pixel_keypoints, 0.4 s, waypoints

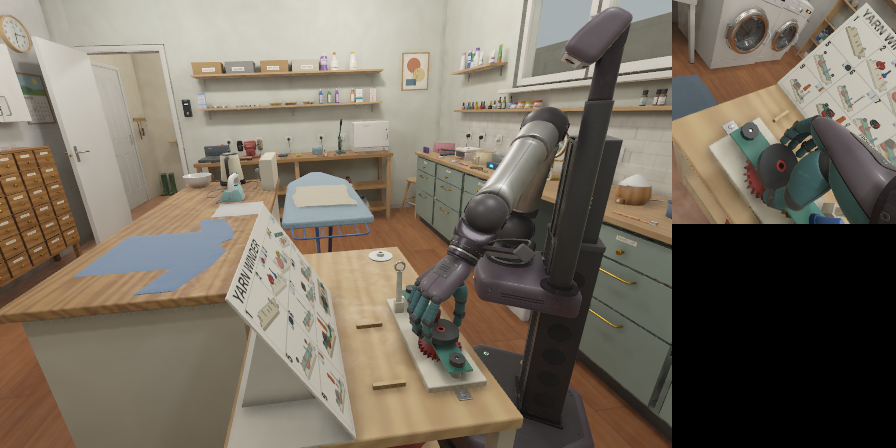R 204 201 617, 4 95 32, -88 19 -43, 67, tips 15 4 124, 21 86 126, 4 86 126, -13 79 122, -28 81 109. Base. Camera 469, -4 -94 -33

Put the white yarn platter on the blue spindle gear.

R600517504613592510575614500t500495500i500508500m500508500r500516499l501514498 B500500500
